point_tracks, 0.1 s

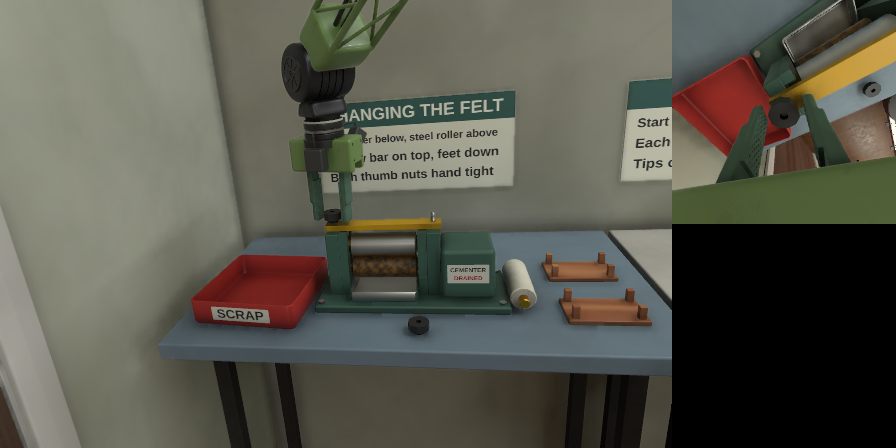R -5 -8 839, 10 94 33, 89 7 -46, 42. Base. Camera 411, -9 -94 -33
0: (325.0, 148.1, 0.800)
1: (316.3, 216.9, 0.854)
2: (348.6, 219.3, 0.825)
base: (0.000, 0.000, 0.000)

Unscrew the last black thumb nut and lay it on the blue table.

0: (325.0, 147.9, 0.800)
1: (320.3, 214.8, 0.861)
2: (344.7, 221.2, 0.817)
